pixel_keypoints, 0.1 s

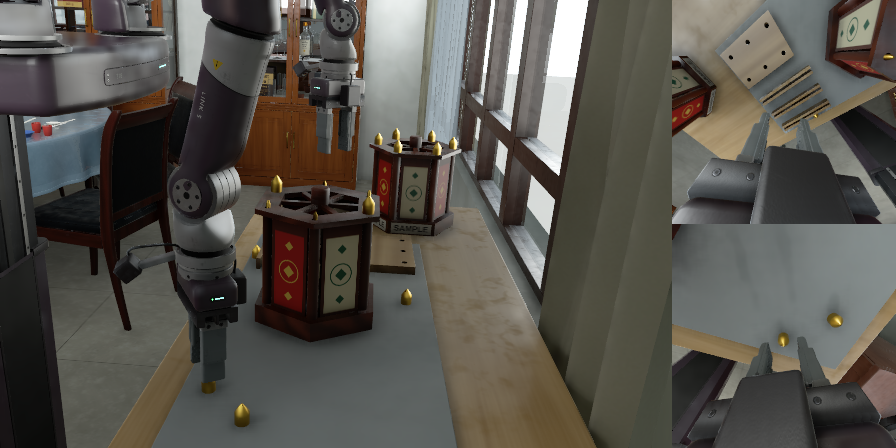R -160 171 773, -5 95 32, 45 31 -84, 38. L -3 -148 1164, -5 95 32, -75 17 -64, 40. Base. Camera 471, 4 -94 -32

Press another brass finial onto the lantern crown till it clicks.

R372593511367706510380741511 L501284500 B500500500
